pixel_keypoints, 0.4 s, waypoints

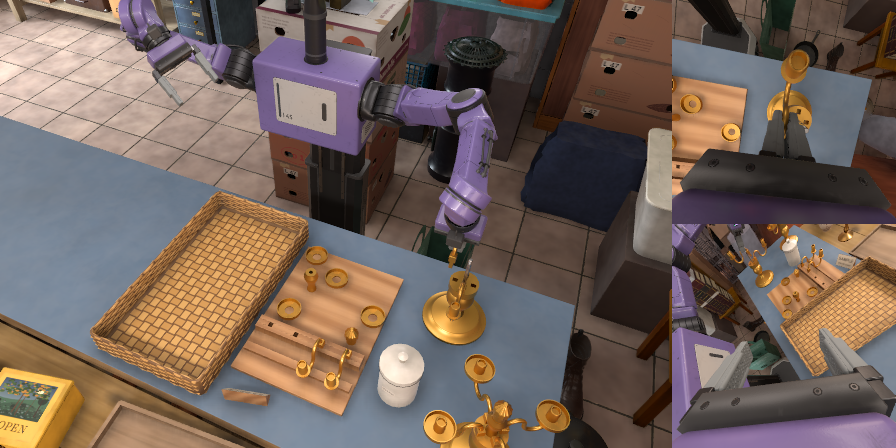R -337 -327 1244, 60 78 16, -73 62 -28, 94. L 268 43 1140, 14 43 89, 91 30 -29, 9. Base. Camera 1101, 1 -70 -72

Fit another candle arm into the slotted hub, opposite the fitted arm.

R328235500 L636495515635532515626527512 B500500500
